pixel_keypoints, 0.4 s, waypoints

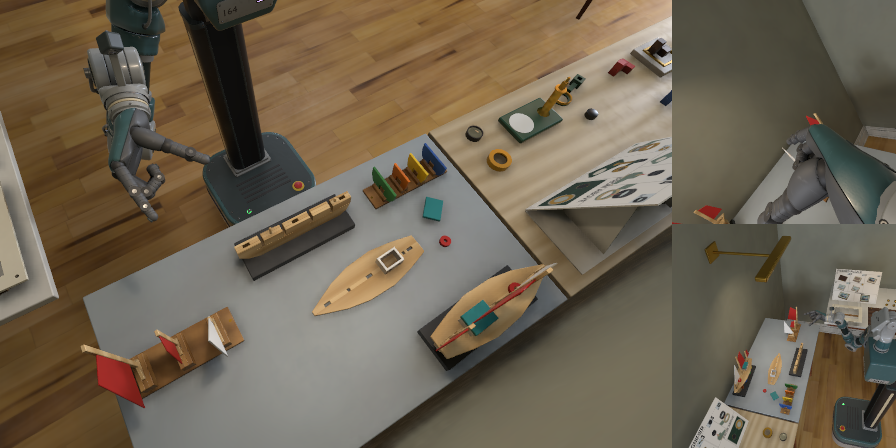R -238 -57 589, 81 58 9, -49 76 -42, 72, tips 15 -12 123, 15 105 124, 6 43 74, -10 40 66, -21 39 61. Base. Camera 825, 6 -44 -89

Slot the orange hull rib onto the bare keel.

R339359460425388520409446492t500500500i500500500m500500500r500500500l500500500 B500500500
